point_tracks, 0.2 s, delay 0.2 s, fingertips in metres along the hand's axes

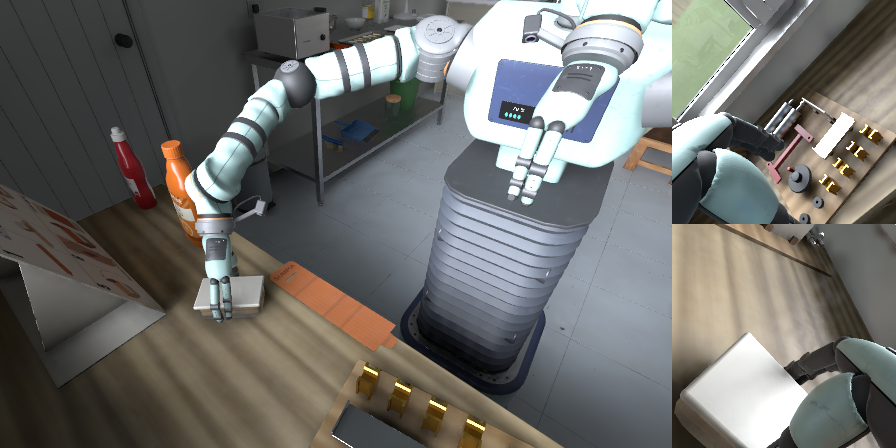R -194 128 650, 1 78 63, 5 63 -78, 81, tips 13 -11 103, 17 85 105, 3 90 106. L 220 -57 397, 2 78 63, 61 -51 61, 81, tips 13 10 103, 18 -89 104, 3 -90 105. Camera 1258, -2 -78 -63
0: (214.9, 244.5, 0.574)
1: (234.3, 272.9, 0.689)
2: (224.0, 315.8, 0.610)
3 thumb: (0.013, -0.011, 0.103)
4 index: (0.017, 0.085, 0.105)
5 middle: (0.003, 0.090, 0.106)
10: (574.4, 57.5, 0.322)
11: (542.1, 154.8, 0.428)
12: (518.1, 192.7, 0.366)
13 thumb: (0.013, 0.010, 0.103)
14 index: (0.018, -0.089, 0.104)
15 middle: (0.003, -0.090, 0.105)

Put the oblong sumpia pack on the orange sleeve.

0: (215.4, 244.3, 0.575)
1: (234.5, 273.7, 0.687)
2: (224.9, 314.3, 0.613)
3 thumb: (0.013, -0.006, 0.104)
4 index: (0.017, 0.083, 0.105)
5 middle: (0.003, 0.085, 0.106)
10: (574.4, 57.3, 0.322)
11: (542.3, 154.6, 0.428)
12: (518.2, 192.5, 0.366)
